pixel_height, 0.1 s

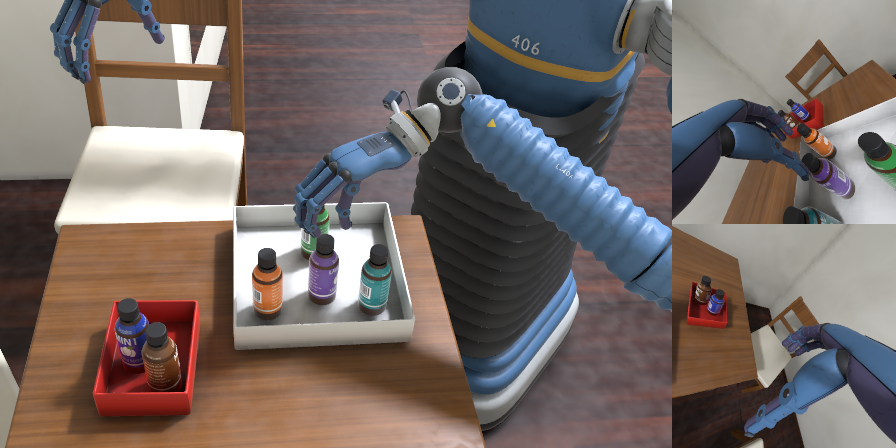R -278 544 932, 0 100 0, -63 0 -78, 116, tips 15 -27 139, 23 111 142, 6 111 142, -11 111 137. L 28 689 756, -31 93 -18, 81 36 46, 54, tips 15 -7 144, 23 -76 142, 6 -76 142, -10 -77 137. Camera 853, 4 68 74, 100 -6 0

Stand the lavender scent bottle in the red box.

R120053309500500500500 L328219163500500500499t500499501i501500500m501500500
